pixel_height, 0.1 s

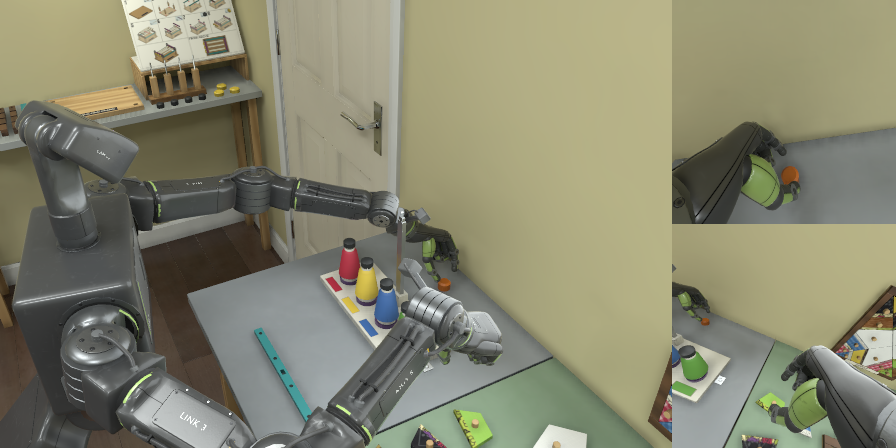R 184 784 792, -12 95 28, 91 -1 41, 23, tips 15 20 124, 15 73 125, 7 43 74, -10 40 66, -22 39 59. L 227 933 1207, 29 89 -36, -77 0 -63, 26, tips 15 -18 124, 15 -75 125, 7 -44 74, -10 -40 66, -21 -39 60. Base. Camera 978, -2 55 84, 100 3 0

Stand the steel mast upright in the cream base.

R459352194500500500501t501500500m500500500r500500500l501501501 L444270044500500500499t500501500i500499500m500500500r500500500l500500500 B500500500
